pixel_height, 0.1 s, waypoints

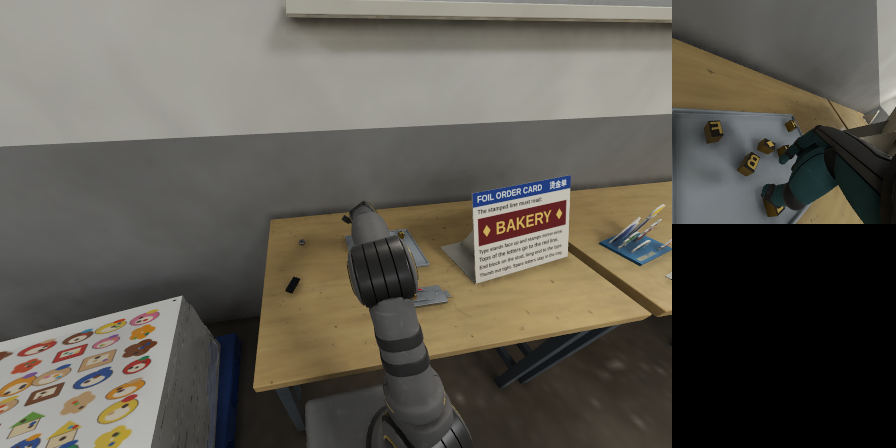R 147 561 575, 0 100 -1, 76 1 66, 19, tips 13 17 104, 13 62 105, 6 36 62. Base. Camera 626, 0 63 78, 100 0 0

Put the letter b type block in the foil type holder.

R372241055501479501501t500500500m500500499 B500500500
